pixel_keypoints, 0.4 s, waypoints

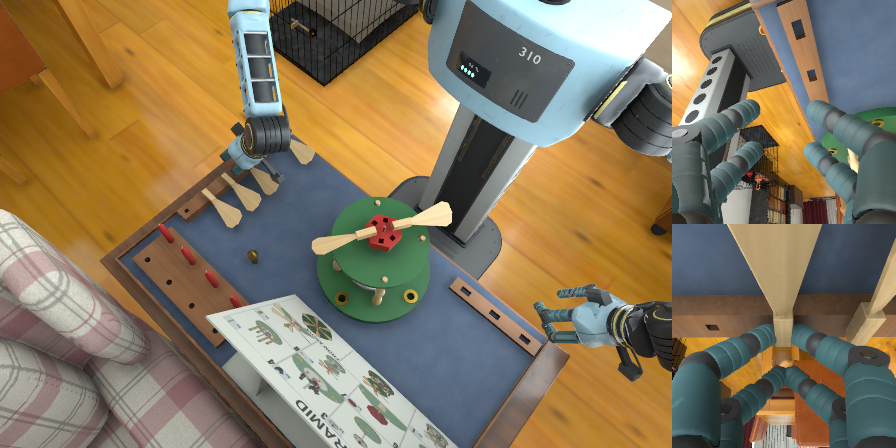R -212 -151 990, -41 3 91, -68 66 -33, 6, tips 19 -11 130, 19 11 130, -19 6 130, -19 -4 130. L 375 147 759, -22 4 98, -90 39 -21, 33, tips 19 24 131, 19 -25 131, -19 -25 131, -19 24 131. Base. Camera 884, 3 -44 -90

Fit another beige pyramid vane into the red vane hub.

R416377490406389490400397492t500509496i500484493m500485492r500515491 L776645500705638499731617501t500500500i500499500m500500500r500501500 B500500500
